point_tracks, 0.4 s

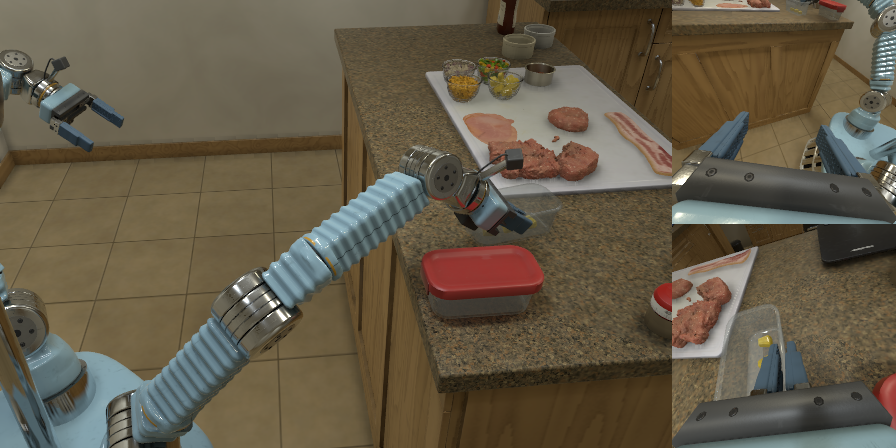R 304 -5 1048, 75 32 59, 29 64 -71, 11. L -500 -197 1351, 83 56 5, -37 60 -71, 94. Camera 1566, 0 -82 -58
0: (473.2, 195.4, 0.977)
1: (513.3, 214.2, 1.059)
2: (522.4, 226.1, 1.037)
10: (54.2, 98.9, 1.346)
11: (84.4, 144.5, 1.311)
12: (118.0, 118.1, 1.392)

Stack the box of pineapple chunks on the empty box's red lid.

0: (474.8, 187.8, 0.969)
1: (516.8, 209.2, 1.047)
2: (522.9, 217.1, 1.032)
10: (54.3, 99.0, 1.346)
11: (84.5, 144.5, 1.311)
12: (118.0, 118.1, 1.392)
